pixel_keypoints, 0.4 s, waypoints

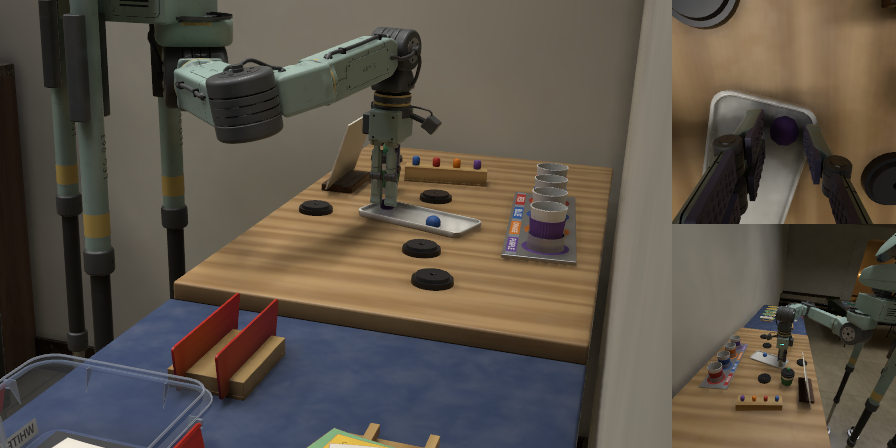R 90 -57 1544, -3 95 31, 38 -27 88, 31. Base. Camera 445, 3 -95 -30

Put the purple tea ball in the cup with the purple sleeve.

R551354494544460494553450494 B500500500
